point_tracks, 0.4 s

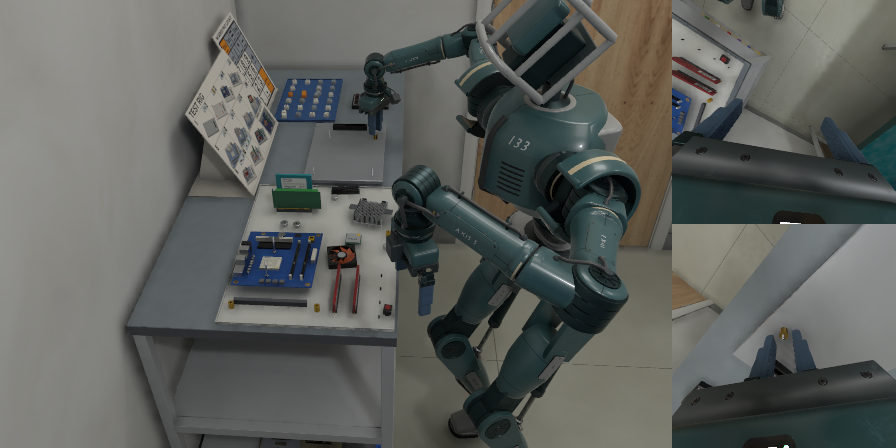R 122 -295 2018, 4 79 62, -59 52 -62, 24. L 135 109 1155, 4 79 62, 25 59 -77, 110. Base. Camera 1916, -4 -79 -62
0: (374.3, 92.5, 1.944)
1: (378.3, 124.8, 2.032)
2: (370.5, 130.8, 2.004)
10: (413.5, 231.5, 1.081)
11: (424.4, 309.5, 1.105)
12: (399.3, 261.1, 1.205)
base: (0.000, 0.000, 0.000)

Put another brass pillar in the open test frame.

0: (372.1, 91.3, 1.905)
1: (376.8, 123.7, 1.996)
2: (367.6, 131.0, 1.963)
10: (413.5, 231.3, 1.081)
11: (424.4, 309.3, 1.105)
12: (399.3, 260.8, 1.205)
